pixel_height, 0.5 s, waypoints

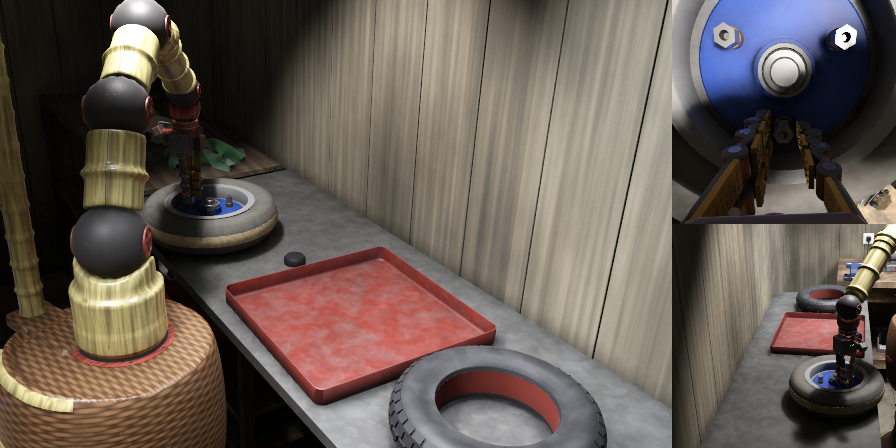R -364 739 1764, 0 100 0, -29 0 -96, 25. Base. Camera 849, 1 42 91, 100 -3 0

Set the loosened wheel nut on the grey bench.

R189193111500559500475 B500500500
